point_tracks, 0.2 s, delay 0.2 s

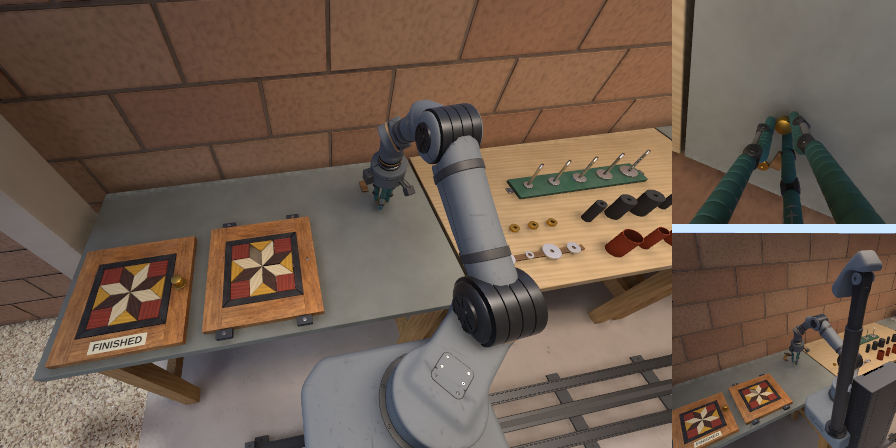R 150 -76 999, 2 47 88, -17 87 -46, 26. Base. Head -10 52. Camera 768, 0 -62 -79
0: (384.8, 178.3, 0.892)
1: (381.1, 194.1, 1.009)
2: (379.6, 205.9, 0.988)
base: (0.000, 0.000, 0.000)
head: (-0.173, 0.908)

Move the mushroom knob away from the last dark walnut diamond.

0: (384.7, 178.5, 0.893)
1: (381.2, 192.9, 1.012)
2: (379.4, 207.4, 0.986)
head: (-0.175, 0.907)
